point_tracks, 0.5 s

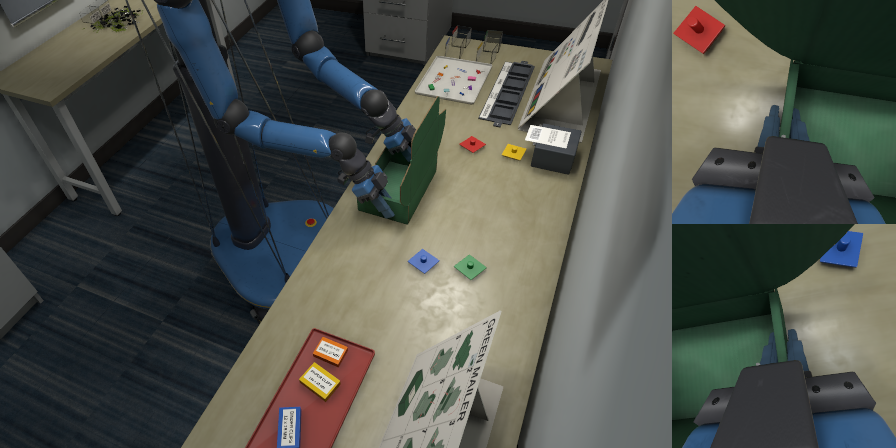R 147 -36 1482, 59 72 36, -44 66 -61, 13. L 244 -190 1618, 62 67 42, -44 73 -52, 16. Base. Camera 1923, -8 -68 -73
0: (363.7, 176.5, 1.439)
1: (391.1, 205.8, 1.493)
2: (386.4, 213.7, 1.472)
10: (394.1, 129.5, 1.568)
11: (414.8, 163.3, 1.609)
12: (419.2, 155.2, 1.628)
base: (0.000, 0.000, 0.000)

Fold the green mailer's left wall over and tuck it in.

0: (368.9, 179.4, 1.443)
1: (396.9, 207.1, 1.501)
2: (389.4, 219.5, 1.468)
10: (396.9, 134.5, 1.572)
11: (417.0, 169.3, 1.612)
12: (423.1, 157.2, 1.637)
